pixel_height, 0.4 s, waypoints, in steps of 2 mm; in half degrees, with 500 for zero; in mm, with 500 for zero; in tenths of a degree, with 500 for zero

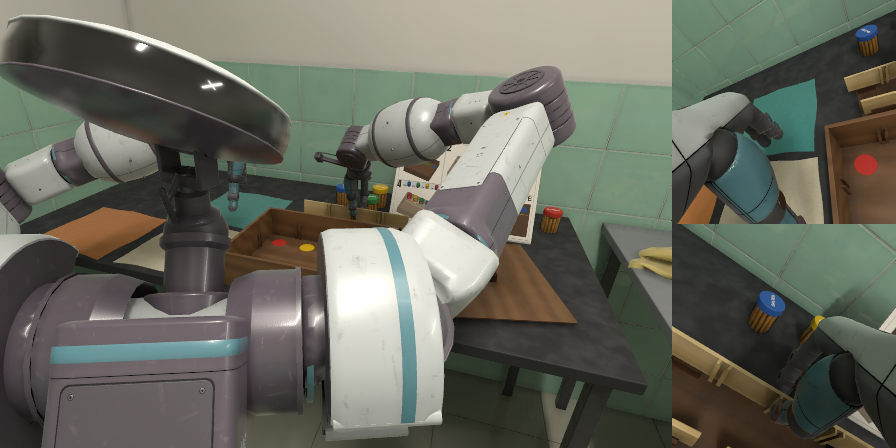R 70 491 1138, 0 100 1, 30 -1 95, 4, tips 22 45 153, 31 69 155, 5 69 155. L -244 387 977, 0 100 0, 9 0 -100, 119, tips 22 14 152, 30 -130 154, 6 -130 154. Base. Camera 1334, 1 43 90, 100 -3 0

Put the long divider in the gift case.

R355183462500495500496t502535485i498476489m501485493 L235193473 B500500500
